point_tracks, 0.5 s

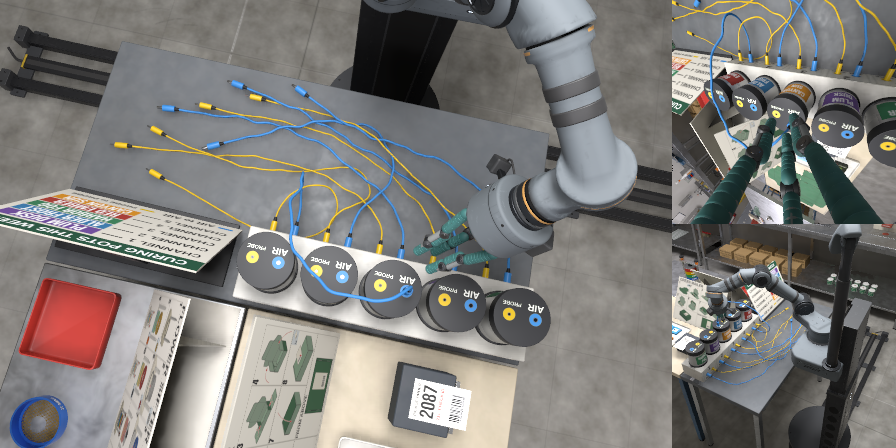R 155 51 775, -46 36 81, 70 -41 58, 25. Base. Camera 1058, 3 -20 -98
0: (482.9, 228.4, 0.678)
1: (422.1, 260.7, 0.762)
2: (438.2, 248.3, 0.788)
base: (0.000, 0.000, 0.000)

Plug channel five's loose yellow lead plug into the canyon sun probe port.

0: (427.5, 203.3, 0.692)
1: (376.2, 231.6, 0.785)
2: (389.3, 212.7, 0.806)
